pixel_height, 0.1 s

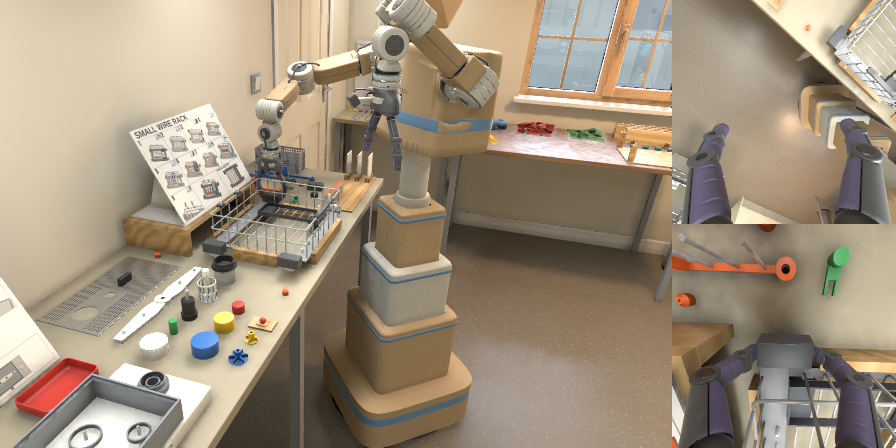R -212 674 1631, -1 100 0, 95 1 -30, 54, tips 0 -34 145, 0 36 146. L 114 328 1060, 0 100 0, -38 0 92, 126, tips 0 75 146, 0 -74 147. Base. Camera 725, 1 43 90, 100 -3 0

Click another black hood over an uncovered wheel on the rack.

R270195050500500500485t500530491i500455483 L380153396 B500500500
